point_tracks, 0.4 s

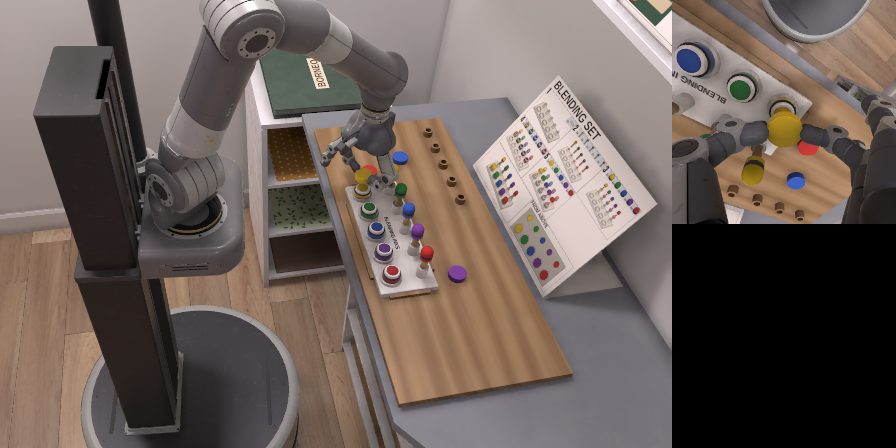R 63 -107 1486, -9 67 74, -68 -58 44, 32, tips 0 -28 157, 30 95 177, 0 27 159, -30 94 176. Base. Camera 1098, 7 -68 -73
0: (369.8, 134.7, 1.398)
1: (371.0, 181.9, 1.475)
2: (354.9, 169.2, 1.498)
3: (0.000, -0.028, 0.157)
4: (0.030, 0.095, 0.177)
5: (0.000, 0.027, 0.159)
6: (-0.030, 0.094, 0.176)
base: (0.000, 0.000, 0.000)

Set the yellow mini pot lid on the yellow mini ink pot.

0: (369.2, 138.0, 1.404)
1: (368.2, 182.7, 1.485)
2: (356.8, 173.7, 1.501)
3: (0.000, -0.016, 0.152)
5: (0.000, 0.007, 0.150)
